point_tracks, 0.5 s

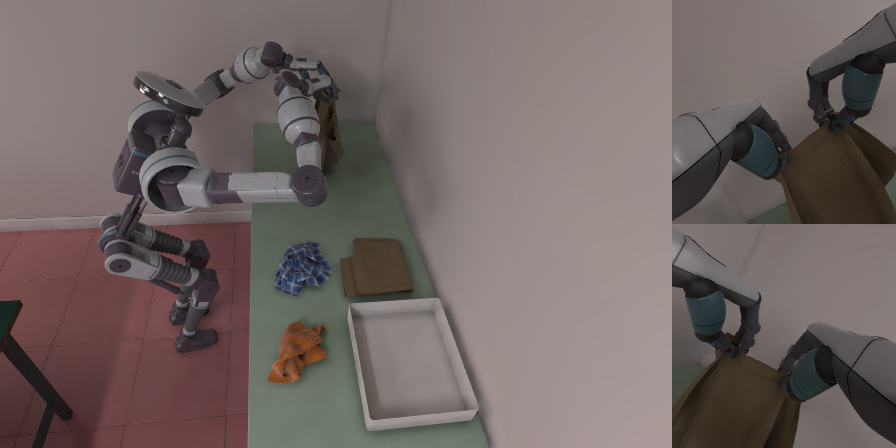R -29 -529 1868, 37 38 85, 76 -65 -4, 0, tips 22 52 152, 30 69 155, 5 65 153. L -63 -602 1943, 49 67 56, -87 41 27, 0, tips 23 -52 151, 29 -71 155, 6 -68 153. Base. Camera 1371, 6 -72 -69
0: (316.8, 79.6, 1.766)
1: (326.5, 99.7, 1.868)
2: (330.1, 96.6, 1.867)
3: (0.022, 0.052, 0.152)
4: (0.030, 0.069, 0.155)
5: (0.005, 0.065, 0.153)
10: (306.6, 62.8, 1.875)
11: (318.9, 87.6, 1.946)
12: (322.8, 85.4, 1.941)
13: (0.023, -0.052, 0.151)
14: (0.029, -0.071, 0.155)
15: (0.006, -0.068, 0.153)
base: (0.000, 0.000, 0.000)

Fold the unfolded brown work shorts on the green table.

0: (317.3, 73.2, 1.691)
1: (327.9, 93.0, 1.796)
2: (331.3, 89.4, 1.795)
3: (0.024, 0.071, 0.144)
4: (0.029, 0.052, 0.148)
5: (0.006, 0.060, 0.151)
10: (303.4, 56.4, 1.796)
11: (317.7, 81.0, 1.871)
12: (321.6, 78.3, 1.866)
13: (0.024, -0.069, 0.144)
14: (0.029, -0.055, 0.148)
15: (0.007, -0.064, 0.150)
